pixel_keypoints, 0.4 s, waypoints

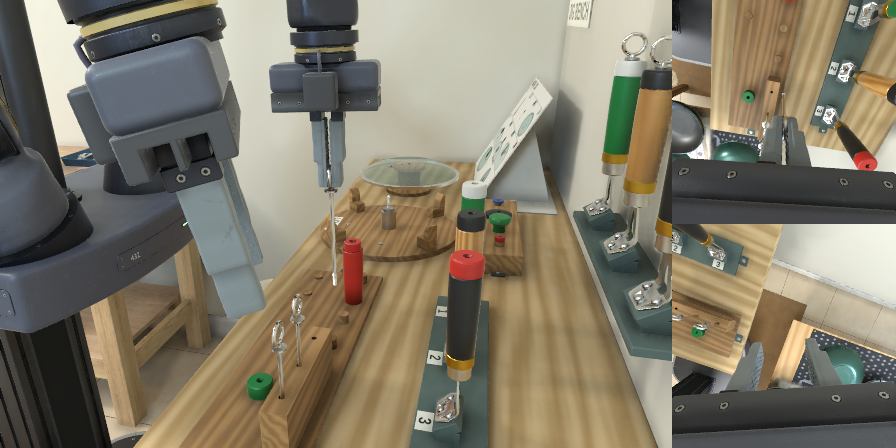R -53 24 288, 24 89 39, 16 36 -92, 45. L -6 -55 577, 4 93 35, 99 2 -16, 4. Base. Camera 421, -3 -93 -37

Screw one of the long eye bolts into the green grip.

R327236500 L586149573592310569576311564 B500500500
